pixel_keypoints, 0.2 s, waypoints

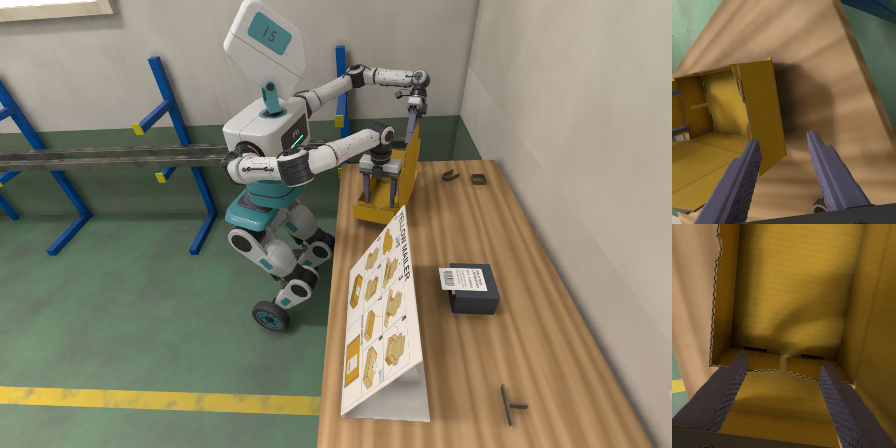R 153 -79 1210, 6 76 65, 92 20 -33, 77. L 301 -335 1421, -18 98 6, 33 0 95, 50. Base. Camera 820, -7 -75 -65

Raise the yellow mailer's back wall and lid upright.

R544427507528465508558475507 L577345510573390509571385510 B500500500
